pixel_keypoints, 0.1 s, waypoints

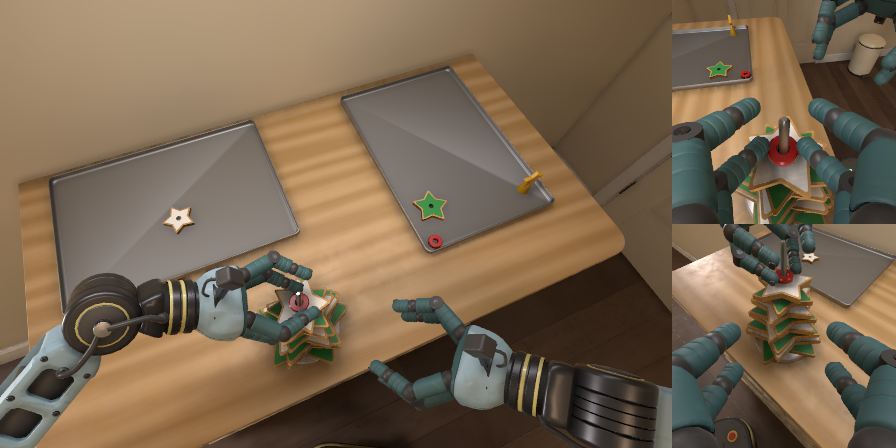R 77 150 475, -82 -11 56, 40 -81 43, 64, tips 19 -40 131, 19 40 131, -19 43 131, -19 -43 131. L -47 98 497, 86 4 51, 22 88 -43, 35, tips 19 26 131, 19 -26 131, -19 -20 133, -19 19 133. Base. Camera 668, 4 -45 -89

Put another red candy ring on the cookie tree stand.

R659721499547725498569627502t500500500i500500500m500500500r500500501 L371619503467637504461583500t500499500i500500500m500494500r500506500 B500500500
